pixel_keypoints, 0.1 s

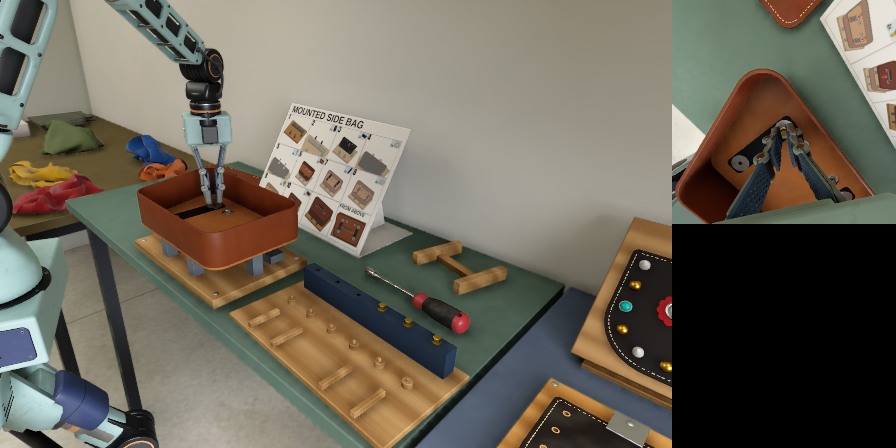R -282 -70 1030, -3 91 41, 93 -12 34, 10. Base. Camera 477, 2 -91 -41

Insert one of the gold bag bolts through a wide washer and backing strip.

R373377500373453506383454494 B500500500
